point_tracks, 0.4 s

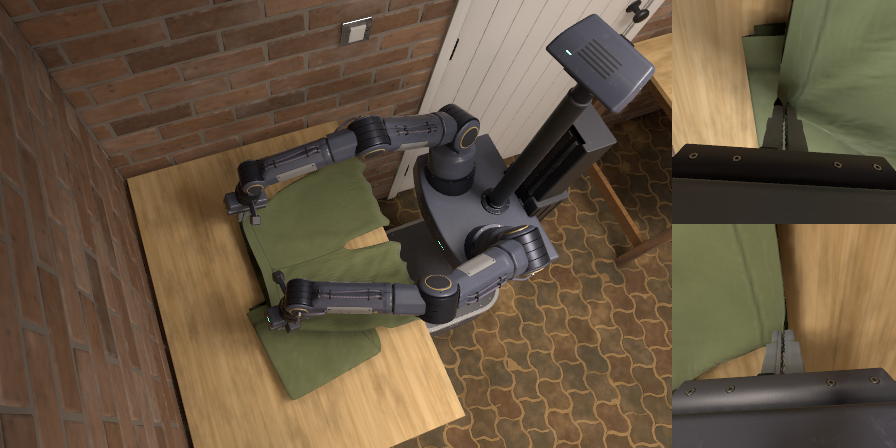R -279 -22 1498, -29 45 85, -88 22 -41, 2. L -147 269 1364, -29 46 84, 89 -21 41, 3. Base. Camera 1448, 6 -39 -92
0: (245.9, 195.5, 1.396)
1: (243.8, 214.9, 1.503)
2: (236.6, 216.4, 1.494)
10: (289.7, 309.5, 1.263)
11: (284.2, 322.3, 1.369)
12: (276.2, 324.8, 1.359)
base: (0.000, 0.000, 0.000)

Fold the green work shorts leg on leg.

0: (245.9, 195.6, 1.396)
1: (243.4, 214.9, 1.502)
2: (236.9, 216.3, 1.494)
10: (289.7, 309.6, 1.262)
11: (283.7, 322.6, 1.368)
12: (276.6, 324.8, 1.359)
